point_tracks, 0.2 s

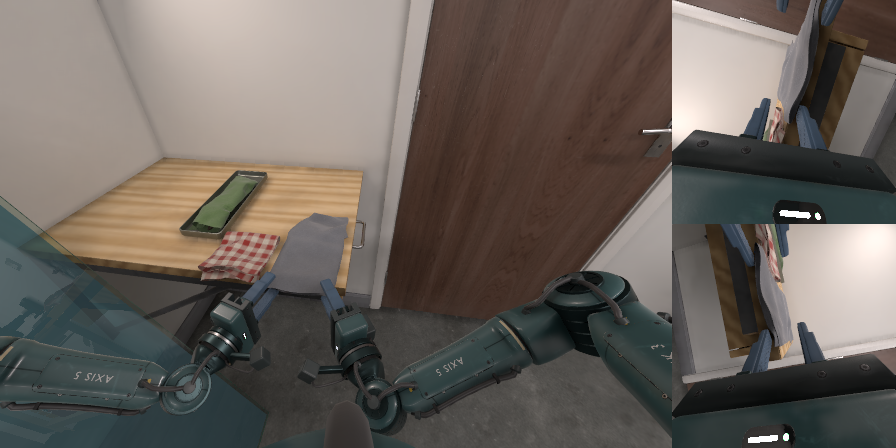R -17 137 518, -39 -57 72, 1 -79 -62, 38. L -135 127 535, 41 -56 72, 0 79 61, 38. Base. Head 2 38. Camera 1260, 0 -79 -61
0: (353.0, 348.0, 0.431)
1: (326.5, 301.3, 0.536)
2: (326.1, 283.0, 0.500)
10: (227.1, 336.3, 0.449)
11: (271.1, 294.0, 0.553)
12: (266.7, 275.7, 0.517)
base: (0.000, 0.000, 0.000)
head: (0.036, 0.662)

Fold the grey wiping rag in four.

0: (353.5, 344.5, 0.432)
1: (327.0, 297.7, 0.535)
2: (326.6, 280.9, 0.503)
10: (227.9, 332.9, 0.449)
11: (271.5, 290.5, 0.552)
12: (267.5, 273.7, 0.519)
head: (0.037, 0.662)
